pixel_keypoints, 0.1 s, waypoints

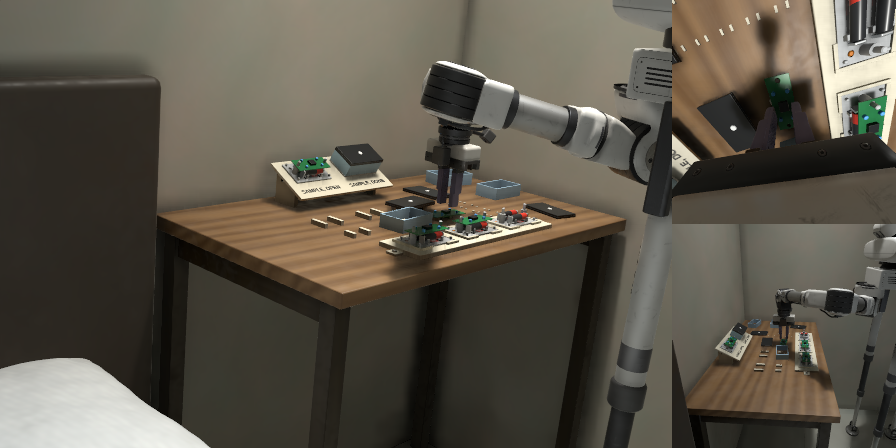R 233 -51 1901, -8 96 26, 64 25 -72, 22. Base. Camera 480, 9 -96 -27

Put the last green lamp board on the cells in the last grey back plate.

R615388502602468502616475502 B500500500
